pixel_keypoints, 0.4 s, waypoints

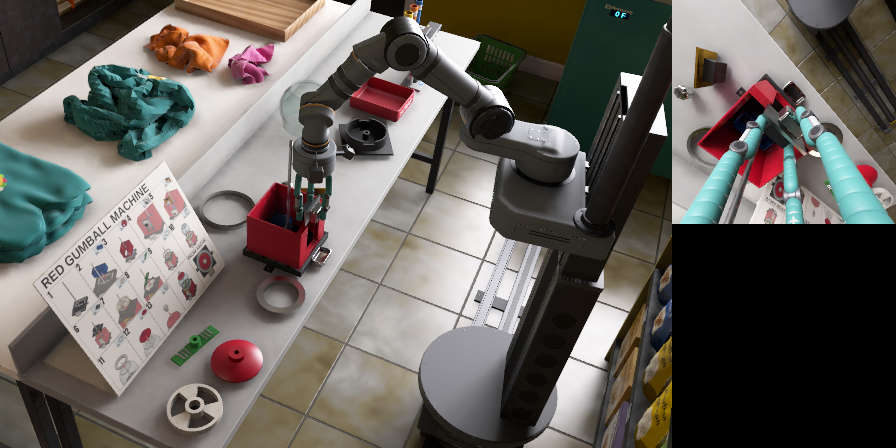R -62 -34 1804, -7 73 68, 91 33 -27, 52. Base. Camera 1362, 8 -73 -68

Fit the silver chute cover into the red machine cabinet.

R475451523462498522484510523 B500500500
